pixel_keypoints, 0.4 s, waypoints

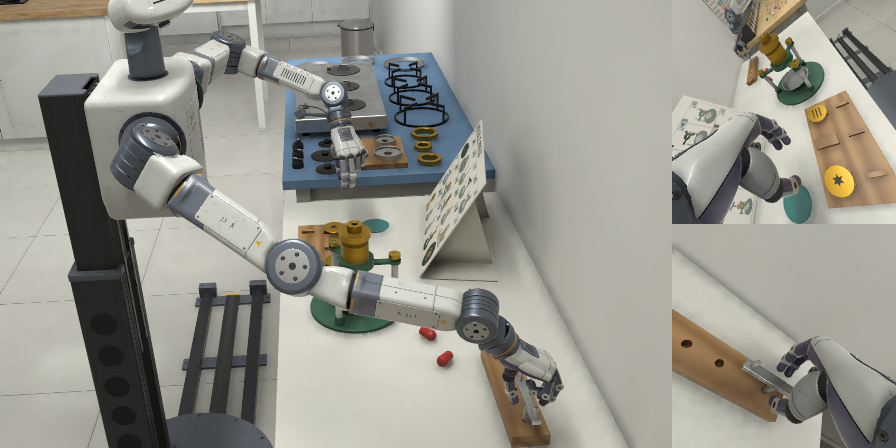R 351 315 1444, 4 89 46, 100 -6 2, 34, tips 15 22 124, 23 71 125, 6 71 125, -10 40 66, -21 40 59. L 21 -117 2101, 4 88 46, -29 -43 85, 46, tips 15 -17 124, 24 -77 126, 7 -77 125, -10 -40 66, -22 -39 59. Base. Camera 1047, -4 -88 -47

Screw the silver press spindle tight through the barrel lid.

R695676500678757500702755500t500506500i500496500m500495500r500500500l499500499 L505370500504427498511440501t500501500i500500500m500500500r500500500l500500500 B500500500
